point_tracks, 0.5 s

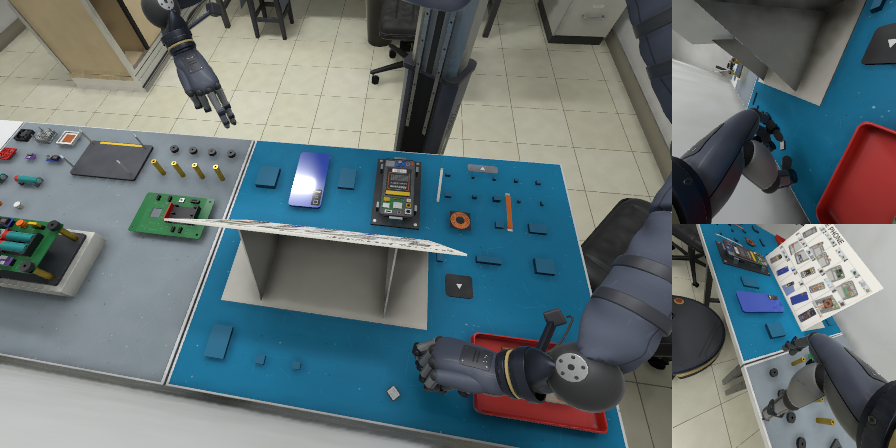R -285 -285 796, 6 50 87, 53 72 -45, 94, tips 15 -8 124, 24 101 126, 6 102 125, -10 40 66, -21 39 60. L 168 258 540, -19 72 67, 84 47 -28, 14, tips 17 -26 107, 17 -68 107, 6 -44 74, -10 -40 66, -22 -39 60. Base. Camera 649, -5 -49 -87
0: (199.3, 62.8, 0.692)
1: (211.5, 95.2, 0.822)
2: (228.6, 121.1, 0.770)
3: (0.015, -0.008, 0.124)
4: (0.024, 0.101, 0.126)
5: (0.006, 0.102, 0.125)
6: (-0.010, 0.040, 0.066)
7: (-0.021, 0.039, 0.060)
10: (468.3, 343.1, 0.460)
11: (444.6, 383.1, 0.535)
12: (425.7, 370.7, 0.545)
13: (0.017, -0.026, 0.107)
14: (0.017, -0.068, 0.107)
15: (0.006, -0.044, 0.074)
16: (-0.010, -0.040, 0.066)
17: (-0.022, -0.039, 0.060)
base: (0.000, 0.000, 0.000)

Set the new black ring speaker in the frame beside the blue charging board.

0: (199.2, 62.9, 0.692)
1: (211.5, 95.3, 0.822)
2: (228.7, 121.2, 0.770)
3: (0.015, -0.009, 0.124)
6: (-0.010, 0.041, 0.066)
10: (425.6, 355.8, 0.481)
11: (401.7, 400.5, 0.544)
12: (385.6, 385.7, 0.556)
13: (0.017, -0.027, 0.107)
14: (0.017, -0.067, 0.107)
17: (-0.021, -0.039, 0.059)
